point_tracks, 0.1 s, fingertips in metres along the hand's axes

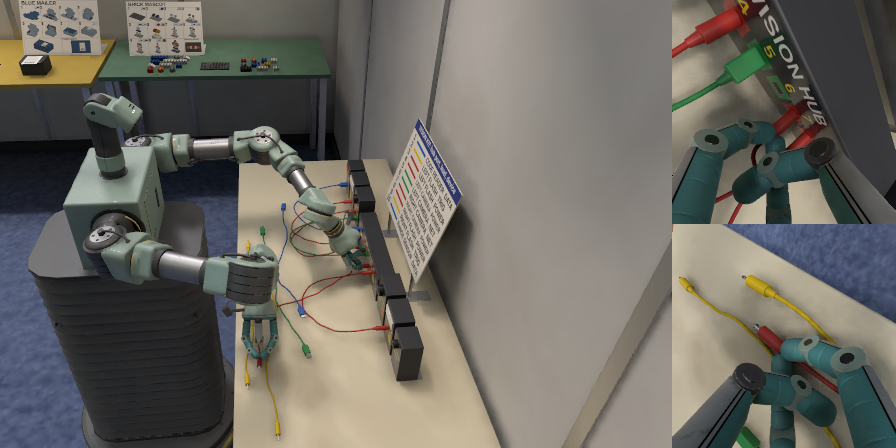R -196 334 1387, 1 100 -9, -7 10 99, 13, tips 0 29 102, 7 2 144, -8 2 144. L 79 113 1631, 52 63 58, 84 -50 -22, 24, tips 0 -28 101, 6 -14 145, -10 -14 146. Base. Camera 1127, 4 -80 -60
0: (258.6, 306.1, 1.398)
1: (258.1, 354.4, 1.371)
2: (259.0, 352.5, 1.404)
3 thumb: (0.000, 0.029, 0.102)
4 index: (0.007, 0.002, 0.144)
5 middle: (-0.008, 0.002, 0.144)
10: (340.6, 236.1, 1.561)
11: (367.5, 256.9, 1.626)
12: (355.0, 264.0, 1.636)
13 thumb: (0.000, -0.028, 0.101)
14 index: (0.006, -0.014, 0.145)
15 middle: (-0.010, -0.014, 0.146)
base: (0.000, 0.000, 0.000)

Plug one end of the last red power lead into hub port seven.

0: (259.3, 306.7, 1.400)
1: (259.0, 354.5, 1.379)
2: (259.5, 353.4, 1.399)
3 thumb: (0.000, 0.028, 0.102)
4 index: (-0.004, 0.000, 0.138)
5 middle: (0.002, 0.000, 0.139)
10: (338.6, 237.9, 1.566)
11: (363.4, 259.7, 1.632)
12: (356.5, 263.8, 1.638)
13 thumb: (0.000, -0.028, 0.102)
14 index: (-0.010, -0.001, 0.133)
15 middle: (0.003, -0.002, 0.138)
